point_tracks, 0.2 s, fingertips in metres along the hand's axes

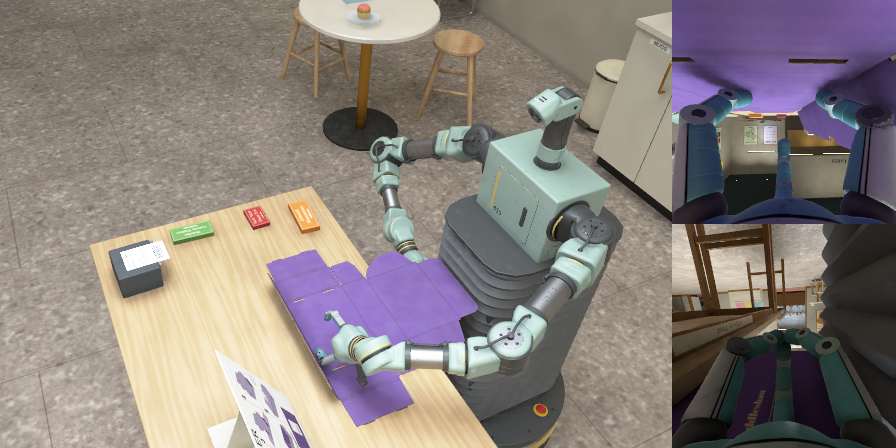R 266 214 1870, 33 83 -46, 86 -46 -21, 2, tips 0 -8 146, 8 4 147, -8 4 147. L -7 280 1625, -40 -1 92, -64 72 -27, 80, tips 0 48 147, 42 -24 146, -42 -24 146. Base. Camera 2127, 4 -74 -67
0: (411.9, 261.9, 1.925)
1: (424.5, 299.3, 1.872)
2: (431.3, 296.0, 1.868)
3 thumb: (0.000, -0.008, 0.146)
4 index: (0.008, 0.004, 0.147)
5 middle: (-0.008, 0.004, 0.147)
10: (352.9, 344.7, 1.515)
11: (319.3, 351.4, 1.612)
12: (345.1, 320.3, 1.638)
13 thumb: (0.000, 0.048, 0.147)
14 index: (0.042, -0.024, 0.146)
15 middle: (-0.042, -0.024, 0.146)
base: (0.000, 0.000, 0.000)

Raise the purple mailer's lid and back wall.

0: (410.0, 253.9, 1.884)
1: (423.2, 292.0, 1.832)
2: (429.2, 288.6, 1.825)
3 thumb: (0.000, -0.007, 0.146)
4 index: (0.007, 0.004, 0.146)
5 middle: (-0.007, 0.004, 0.147)
10: (352.4, 346.7, 1.520)
11: (318.1, 355.0, 1.616)
12: (346.7, 320.7, 1.645)
13 thumb: (0.000, 0.057, 0.147)
14 index: (0.050, -0.022, 0.146)
15 middle: (-0.043, -0.025, 0.146)
